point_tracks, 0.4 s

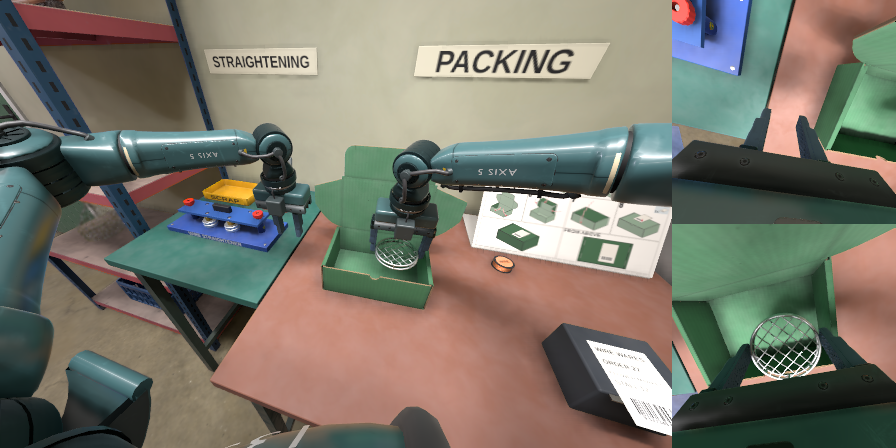R 136 54 501, 3 71 70, 97 14 -19, 94. L -111 13 542, 2 75 66, 97 14 -19, 36. Base. Camera 454, 0 -81 -59
0: (406.0, 206.2, 0.417)
1: (370.4, 243.3, 0.512)
2: (422.4, 251.4, 0.490)
10: (279.9, 185.8, 0.463)
11: (299.9, 230.2, 0.537)
12: (278.2, 226.8, 0.547)
base: (0.000, 0.000, 0.000)

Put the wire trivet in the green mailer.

0: (403.2, 218.8, 0.434)
1: (369.7, 252.6, 0.528)
2: (418.9, 260.6, 0.508)
10: (279.9, 185.9, 0.463)
11: (299.9, 230.3, 0.537)
12: (278.2, 226.9, 0.547)
